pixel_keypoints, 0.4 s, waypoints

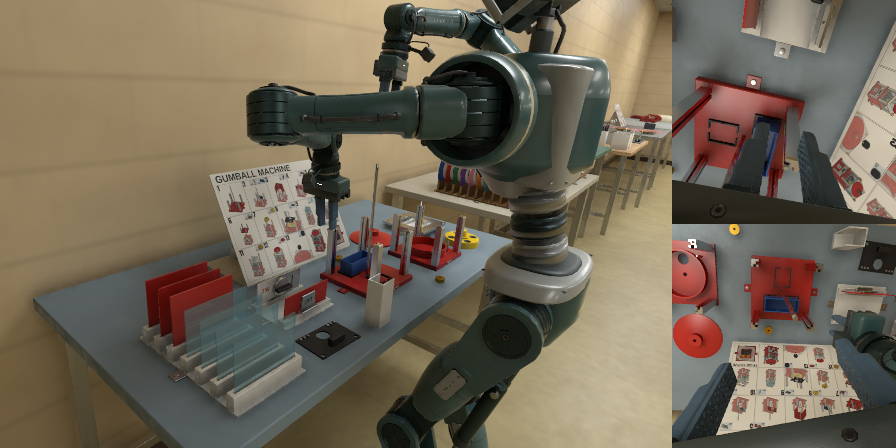R 126 -280 1074, -11 96 27, -38 21 -90, 86. L -22 -4 1082, 1 91 41, -77 -25 59, 26. Base. Camera 1255, 6 -94 -33

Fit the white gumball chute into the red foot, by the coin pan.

R561315475547391460554392469 L451433436446503437460511435
